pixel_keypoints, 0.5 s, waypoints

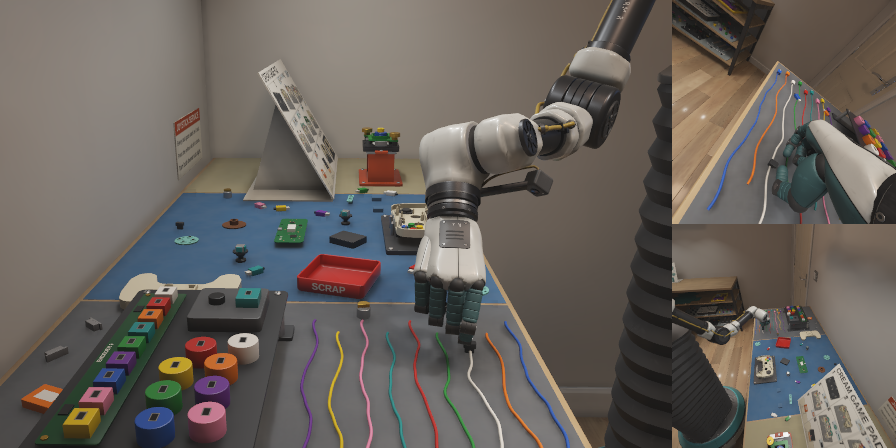R 144 132 734, -1 97 26, -14 26 -96, 5, tips 18 33 106, 18 62 108, 6 44 74, -10 41 66, -21 39 59. Base. Camera 372, 0 -95 -31

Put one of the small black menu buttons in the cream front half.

R636537502629678503630692503t500500500i500501501m500500500r500500500l500500500 B500500500
